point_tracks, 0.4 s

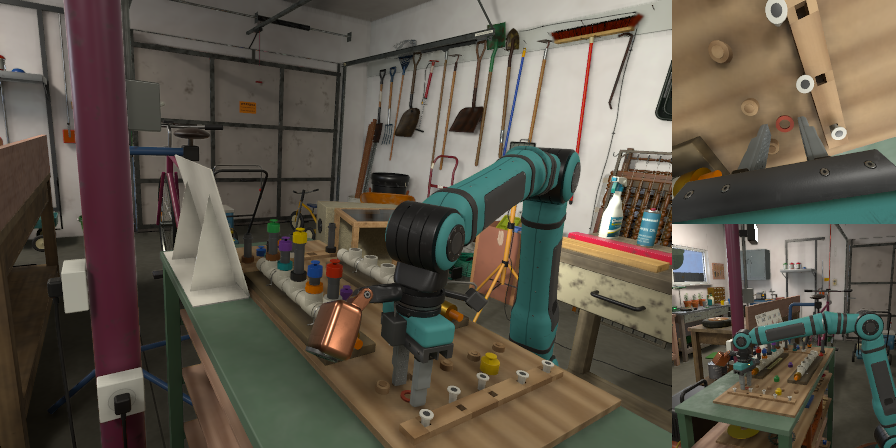R 104 233 570, -6 97 22, 37 22 -90, 39. Camera 376, 6 -97 -22
0: (416.0, 307.6, 0.544)
1: (397.1, 373.5, 0.596)
2: (419.2, 397.8, 0.543)

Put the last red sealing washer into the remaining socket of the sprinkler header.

0: (416.2, 311.2, 0.544)
1: (397.3, 376.7, 0.597)
2: (419.3, 401.3, 0.544)
